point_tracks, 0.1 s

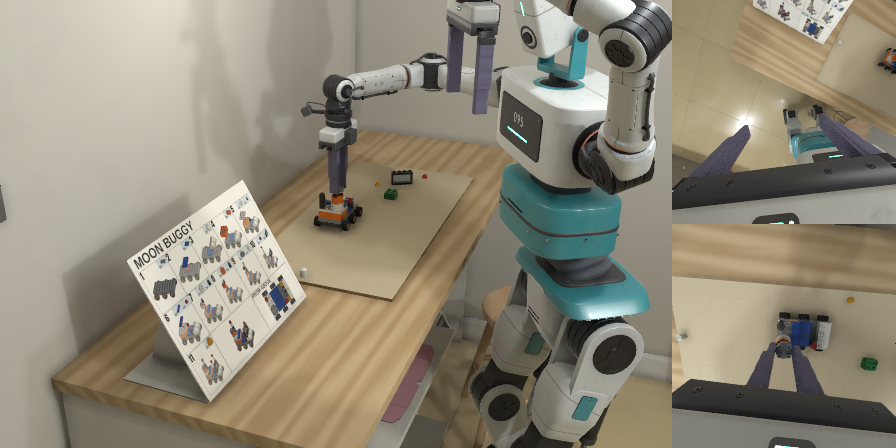R 5 -98 2097, 0 91 42, 44 -38 82, 31. L 229 -226 1424, 0 91 42, -19 -41 89, 128. Base. Camera 923, 0 -91 -42
0: (337.2, 141.0, 2.046)
1: (332.6, 188.4, 2.076)
2: (341.2, 181.7, 2.117)
10: (470.0, 25.8, 1.374)
11: (451.7, 83.7, 1.490)
12: (479.8, 106.7, 1.358)
base: (0.000, 0.000, 0.000)

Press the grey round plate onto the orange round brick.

0: (336.8, 142.4, 2.046)
1: (332.6, 189.4, 2.078)
2: (340.3, 183.3, 2.115)
10: (470.0, 25.8, 1.374)
11: (451.7, 83.7, 1.490)
12: (479.8, 106.6, 1.358)
